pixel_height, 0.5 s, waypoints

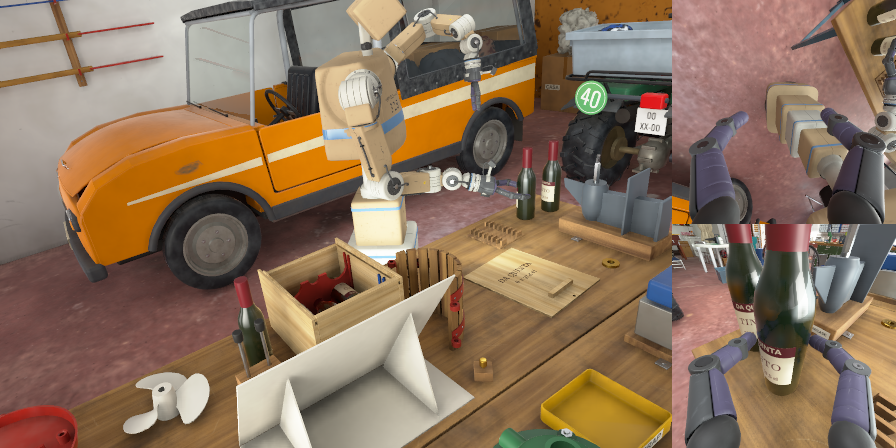R 535 637 1448, 95 24 -21, -22 1 -97, 62, tips 0 -41 146, 0 38 146. L 495 440 1876, 2 98 -21, -11 -21 -97, 86, tips 0 52 146, 0 -51 147. Base. Camera 730, -6 42 91, 99 14 0

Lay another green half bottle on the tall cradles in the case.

R523190093500500500491t500510499i500494499 L475106291500500500501t500500500i500499500 B500500500
